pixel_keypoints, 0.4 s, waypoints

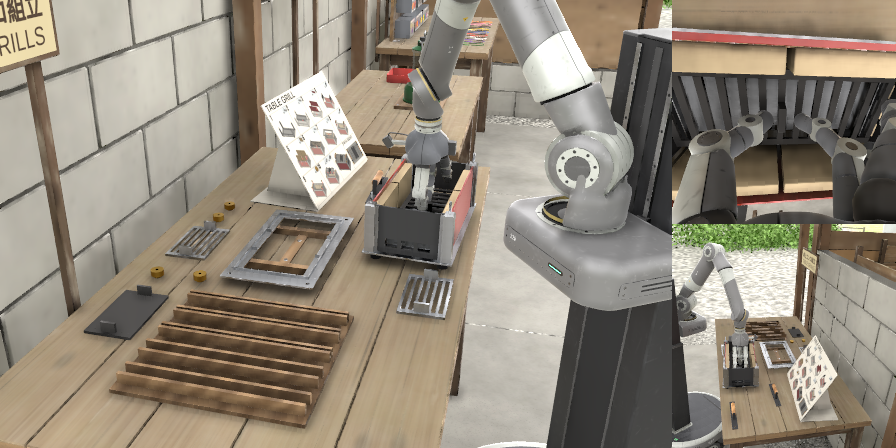R 209 -59 1661, 2 87 49, 32 -47 82, 26, tips 0 -26 175, 30 118 163, 0 23 178, -30 117 163. Base. Camera 724, 1 -91 -41

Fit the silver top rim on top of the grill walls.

R590375493585454491590439495t500500500i500506496m500500500r500507494 B500500500
